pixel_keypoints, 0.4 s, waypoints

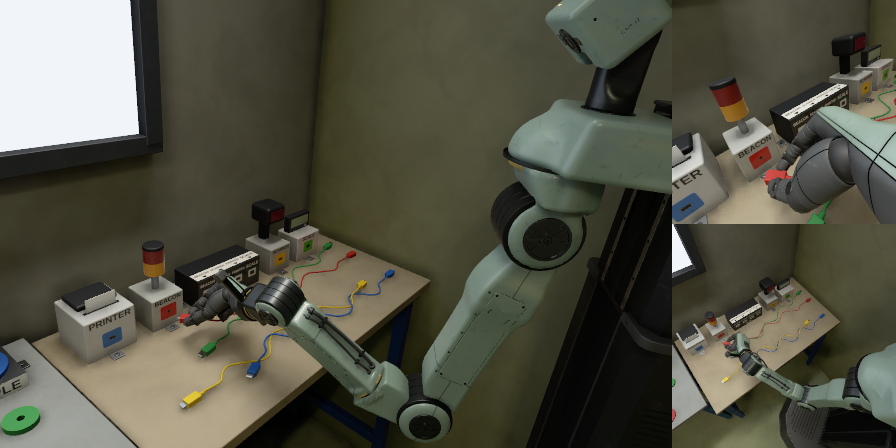R -299 193 993, -81 53 23, -1 -42 91, 3, tips 22 41 149, 21 72 150, 8 54 75, -14 52 68. Base. Camera 666, 10 -91 -40

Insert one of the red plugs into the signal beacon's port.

R396602471356638500359631494t502517494i503483494m500500500r500500500 B500500500
